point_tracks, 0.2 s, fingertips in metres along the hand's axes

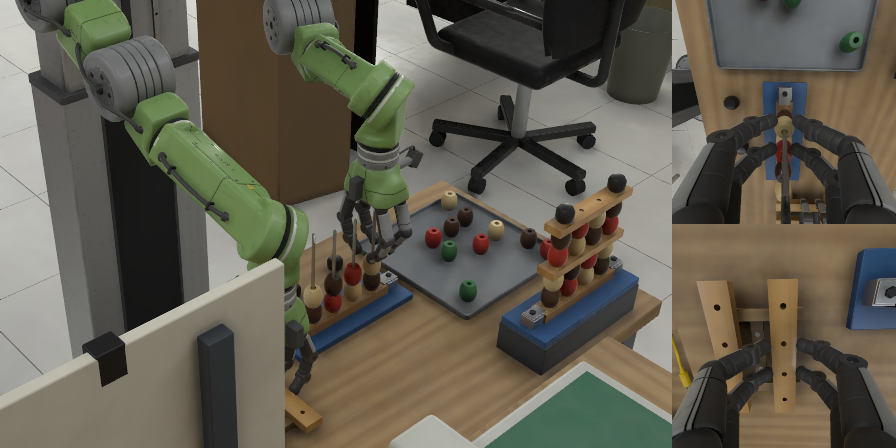R -84 220 1427, -3 83 56, 73 -37 57, 26, tips 18 -21 146, 18 21 146, -18 21 146, -18 -21 146. L 55 33 1570, -2 83 56, 68 43 -60, 15, tips 19 16 146, 18 -15 146, -18 -15 146, -18 15 146. Base. Camera 1019, 3 -82 -57
0: (272.2, 316.6, 1.359)
1: (259.8, 393.0, 1.414)
2: (285.7, 377.7, 1.440)
3 thumb: (0.018, -0.021, 0.146)
4 index: (0.018, 0.021, 0.146)
5 middle: (-0.018, 0.021, 0.146)
6 ring: (-0.018, -0.021, 0.146)
10: (375.8, 176.8, 1.503)
11: (380.4, 250.3, 1.560)
12: (364.0, 239.9, 1.581)
13 thumb: (0.019, 0.016, 0.146)
14 index: (0.018, -0.015, 0.146)
15 middle: (-0.018, -0.015, 0.146)
16 ring: (-0.018, 0.015, 0.146)
base: (0.000, 0.000, 0.000)

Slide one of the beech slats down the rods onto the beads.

0: (272.0, 318.1, 1.361)
1: (262.0, 393.1, 1.418)
2: (283.3, 380.4, 1.440)
3 thumb: (0.018, -0.016, 0.145)
4 index: (0.018, 0.014, 0.144)
5 middle: (-0.018, 0.014, 0.144)
6 ring: (-0.018, -0.014, 0.144)
10: (376.9, 168.6, 1.494)
11: (382.9, 243.9, 1.549)
12: (363.2, 231.4, 1.574)
13 thumb: (0.019, 0.019, 0.146)
14 index: (0.018, -0.019, 0.147)
15 middle: (-0.018, -0.019, 0.146)
16 ring: (-0.018, 0.019, 0.146)
